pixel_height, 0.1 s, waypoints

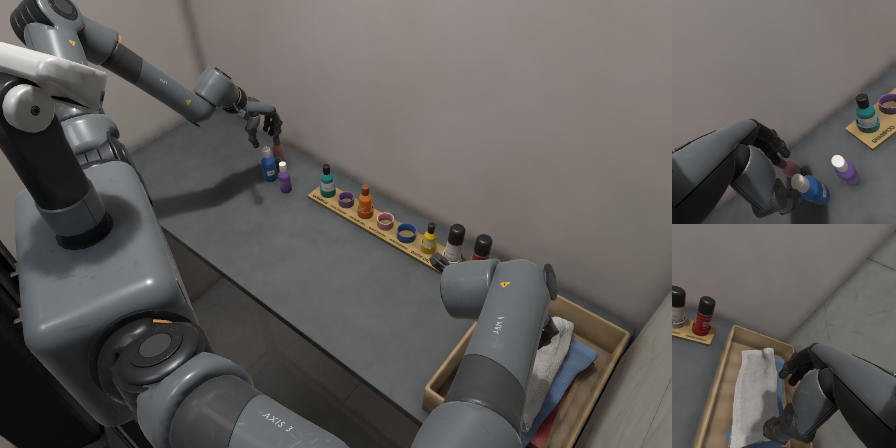R 246 727 435, 0 100 -2, 93 1 36, 58, tips 17 9 124, 27 84 125, 6 84 125, -16 84 121. L -221 791 1081, -1 100 0, -67 -1 -74, 45, tips 16 -16 124, 26 -77 125, 6 -78 125, -15 -78 121. Base. Camera 933, -3 72 69, 100 4 0

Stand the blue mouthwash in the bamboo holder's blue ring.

R505334206500500500501t500501500i500500500m500500500r500500500 L263141128500500500501t500500500i500500500m500501500r499500500 B500500500
